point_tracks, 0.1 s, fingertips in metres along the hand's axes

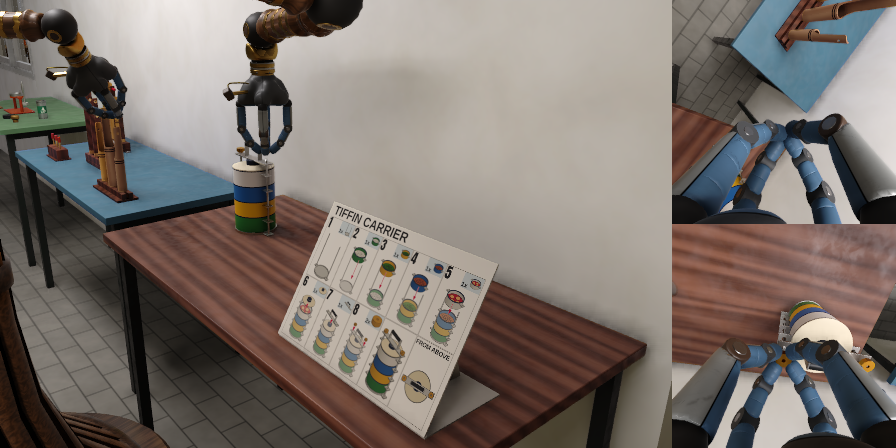R -177 -194 1559, 0 94 34, -6 -34 94, 15, tips 0 -17 178, 17 0 178, 0 17 178, -18 0 178. L -616 -311 1716, 18 59 79, -64 -54 55, 10, tips 0 16 177, 7 0 176, -2 -13 176, -10 2 176. Base. Camera 581, 0 -94 -34
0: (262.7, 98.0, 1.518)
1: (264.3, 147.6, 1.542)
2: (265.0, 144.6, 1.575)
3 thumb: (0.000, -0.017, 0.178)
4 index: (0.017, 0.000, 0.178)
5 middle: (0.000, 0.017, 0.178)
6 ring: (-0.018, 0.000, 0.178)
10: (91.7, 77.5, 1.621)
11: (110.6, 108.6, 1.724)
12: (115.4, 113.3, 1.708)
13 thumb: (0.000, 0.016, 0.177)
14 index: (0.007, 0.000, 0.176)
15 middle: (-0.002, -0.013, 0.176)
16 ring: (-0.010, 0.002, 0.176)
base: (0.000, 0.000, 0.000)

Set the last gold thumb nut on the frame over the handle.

0: (261.9, 100.5, 1.518)
1: (263.7, 149.5, 1.549)
2: (264.1, 147.6, 1.568)
3 thumb: (-0.001, 0.000, 0.168)
4 index: (-0.007, -0.002, 0.164)
5 middle: (0.000, -0.008, 0.162)
6 ring: (0.008, 0.000, 0.162)
10: (91.7, 77.5, 1.622)
11: (110.5, 108.6, 1.725)
12: (115.5, 113.5, 1.708)
13 thumb: (0.000, 0.017, 0.177)
14 index: (0.008, 0.001, 0.176)
15 middle: (-0.002, -0.015, 0.176)
16 ring: (-0.011, 0.002, 0.177)
